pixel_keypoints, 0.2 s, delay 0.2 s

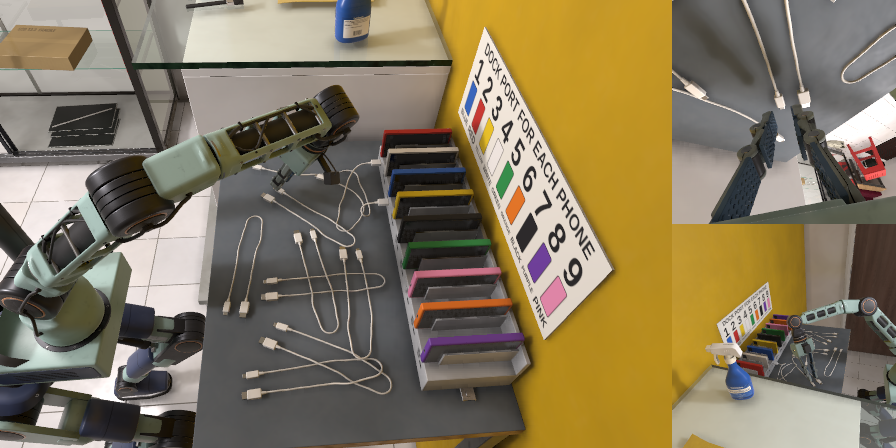R -119 -102 1016, -42 32 85, -57 63 -52, 22. Base. Camera 802, 4 -61 -79

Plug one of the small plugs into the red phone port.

R466396503453423503441440503 B500500500
